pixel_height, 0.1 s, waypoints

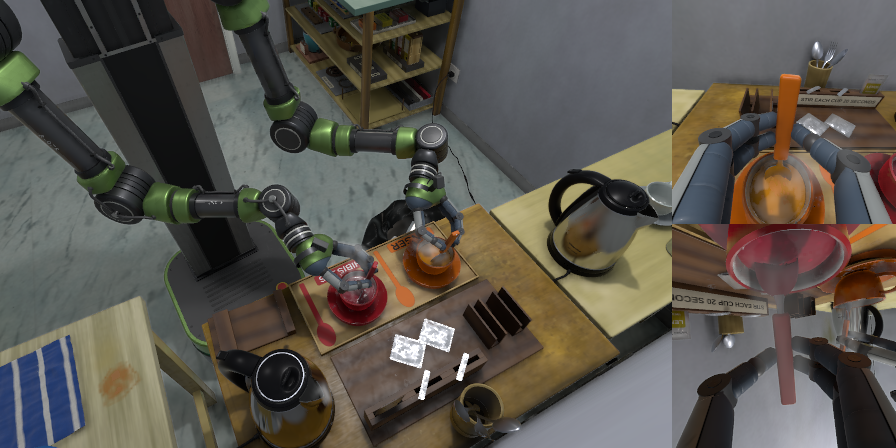R 43 722 413, 90 34 -28, 30 1 96, 11, tips 0 -14 145, 12 15 146, -12 14 147. L 221 720 496, 35 37 -86, -93 1 -38, 11, tips 0 15 146, 12 -14 146, -12 -14 146. Base. Camera 865, -2 80 61, 100 3 0

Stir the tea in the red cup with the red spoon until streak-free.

R355270144500502501489t500516493i500487495m500486494 L445231146497501499489t500484493i500513495m500513496 B500500500
